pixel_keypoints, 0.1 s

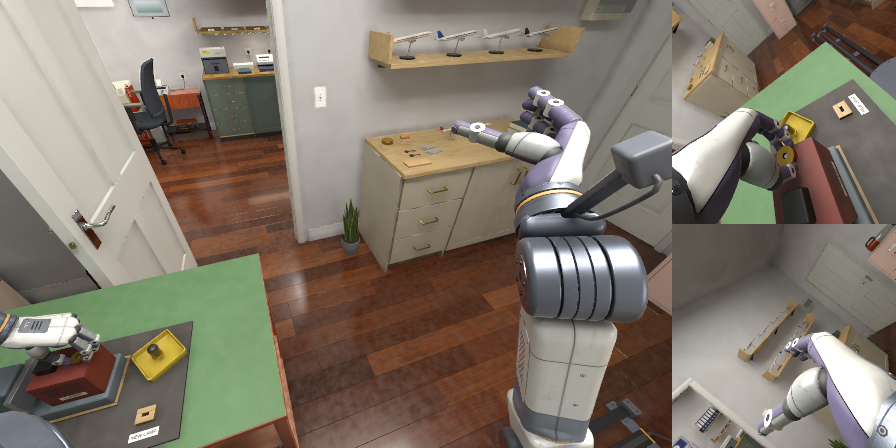R 210 -142 353, -42 -70 58, 90 -40 17, 96, tips 15 -12 123, 21 106 124, 4 106 125, -13 107 122, -28 104 102. L -580 299 619, 0 77 64, -91 26 -31, 20, tips 16 -29 124, 24 -63 125, 6 -65 125, -10 -41 61, -21 -40 55. Base. Camera 779, 0 -77 -63

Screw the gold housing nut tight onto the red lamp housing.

R750415503 L208654501238695511249696490t503466485i497514495m499515493r500500498l500499498 B500500500
